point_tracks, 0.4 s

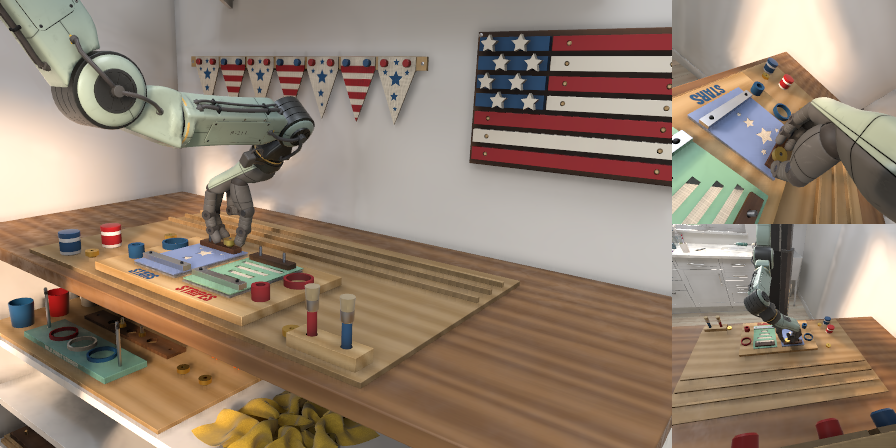R -206 22 1174, -5 96 27, -83 -19 52, 29, tips 19 32 148, 31 80 150, 8 80 149, -13 48 79. Base. Camera 380, 2 -97 -24
0: (229.2, 173.4, 1.142)
1: (238.4, 236.7, 1.161)
2: (219.9, 231.7, 1.187)
3: (0.019, 0.032, 0.148)
4: (0.031, 0.080, 0.150)
5: (0.008, 0.080, 0.149)
6: (-0.013, 0.048, 0.079)
base: (0.000, 0.000, 0.000)

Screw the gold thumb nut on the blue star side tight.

0: (229.8, 173.1, 1.145)
1: (237.9, 234.9, 1.172)
2: (220.7, 233.4, 1.176)
3: (0.019, 0.039, 0.149)
4: (0.031, 0.070, 0.150)
5: (0.008, 0.073, 0.150)
